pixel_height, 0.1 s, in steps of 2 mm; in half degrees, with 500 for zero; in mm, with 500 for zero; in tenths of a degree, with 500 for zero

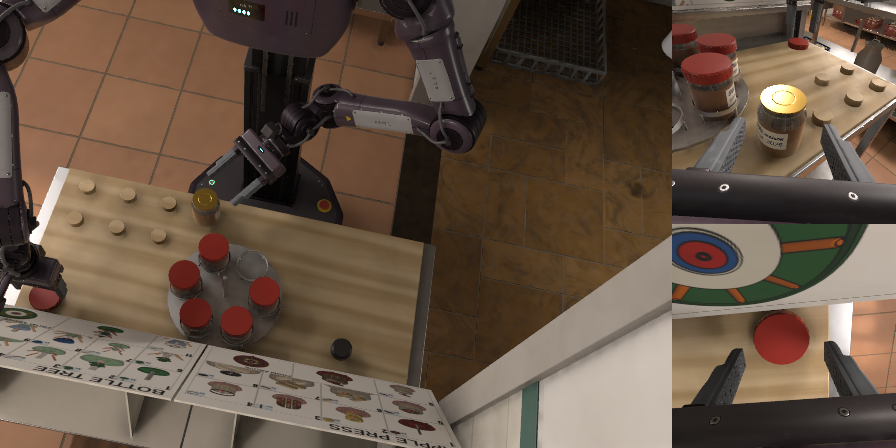R -404 1289 446, 0 100 0, -99 0 17, 74. L -69 1263 676, -72 34 -60, -64 0 77, 71. Base. Camera 2227, 12 90 43, 99 -13 0

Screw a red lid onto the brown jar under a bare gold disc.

R040287468 L223187481
